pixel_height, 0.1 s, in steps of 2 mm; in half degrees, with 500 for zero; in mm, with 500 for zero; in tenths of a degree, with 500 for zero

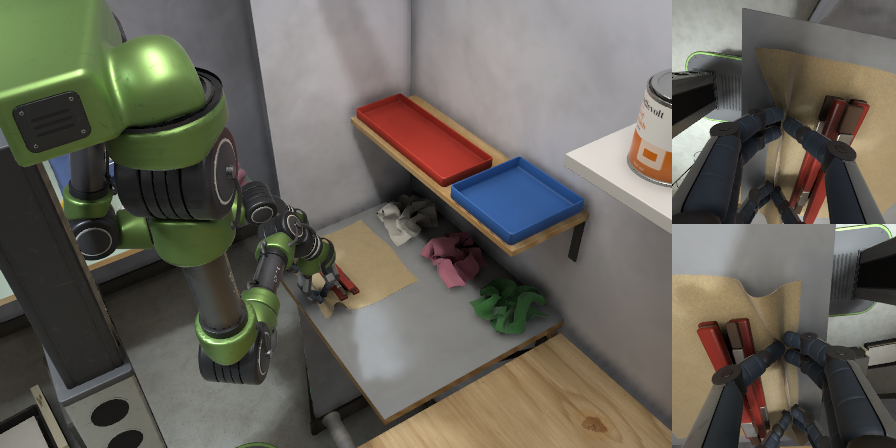R -109 1080 1039, 0 100 1, -86 0 -50, 0, tips 0 -8 145, 12 8 146, -12 7 147. L -170 1080 1146, 1 100 0, 83 -1 55, 0, tips 0 7 145, 12 -9 146, -12 -9 146. Base. Camera 1997, -4 64 77, 100 7 0

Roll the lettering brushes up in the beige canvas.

R320294457500500500500t500505500i500495500m500495500 L295263457500500500500t500496500i500504500m500504500 B500500500
